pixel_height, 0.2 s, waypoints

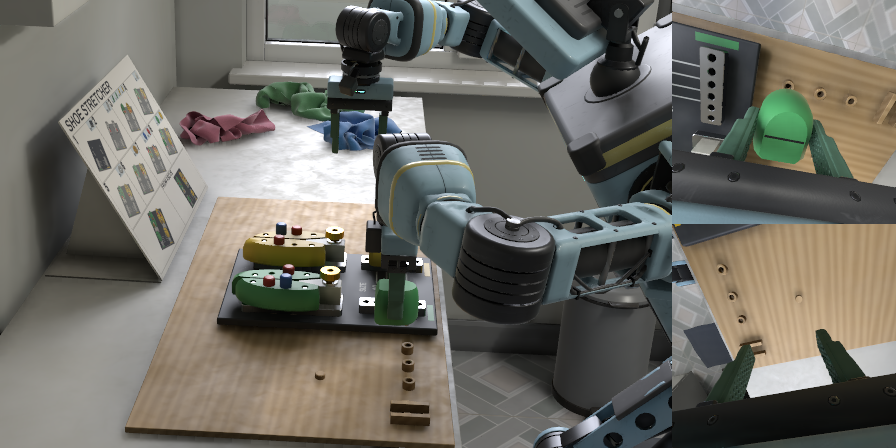R 59 591 1729, 0 100 0, -100 0 5, 68. L 105 665 1293, 0 100 0, -4 0 -100, 54. Base. Camera 757, 1 39 92, 100 -3 0

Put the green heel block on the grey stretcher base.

R357145166500500500500 L390281092501500500490
